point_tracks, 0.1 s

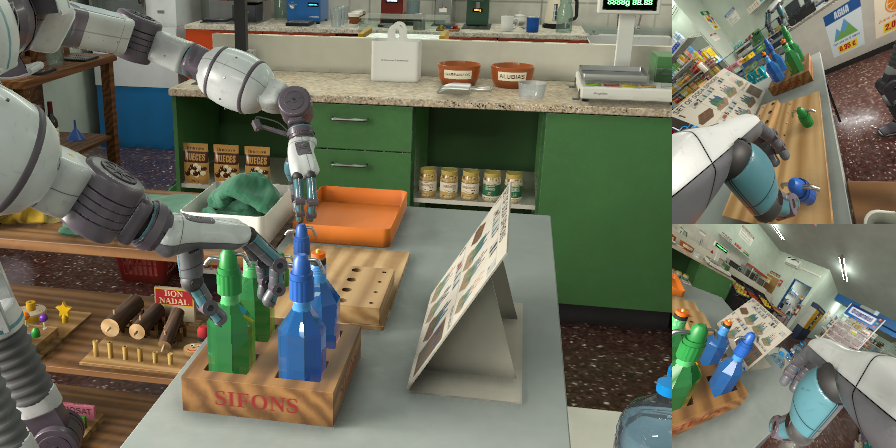R -131 108 1216, 29 86 42, 87 -42 25, 49, tips 22 23 153, 30 93 154, 6 93 154. L -82 -33 2067, 0 95 32, -28 -31 91, 53, tips 21 -21 153, 34 -95 155, 9 -95 154. Camera 743, 1 -95 -32
0: (210.1, 226.2, 1.166)
1: (217.5, 312.0, 1.207)
2: (262.7, 290.0, 1.225)
3: (0.022, 0.023, 0.153)
4: (0.030, 0.093, 0.154)
5: (0.006, 0.093, 0.154)
10: (299.2, 159.4, 2.029)
11: (296.2, 204.5, 2.101)
12: (303.9, 213.6, 2.034)
13: (0.021, -0.021, 0.153)
14: (0.034, -0.095, 0.155)
15: (0.009, -0.095, 0.154)

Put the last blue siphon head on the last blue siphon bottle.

0: (210.2, 226.2, 1.166)
1: (217.6, 312.0, 1.207)
2: (262.9, 289.9, 1.225)
10: (299.5, 163.7, 2.035)
11: (296.6, 208.5, 2.107)
12: (304.3, 217.7, 2.040)
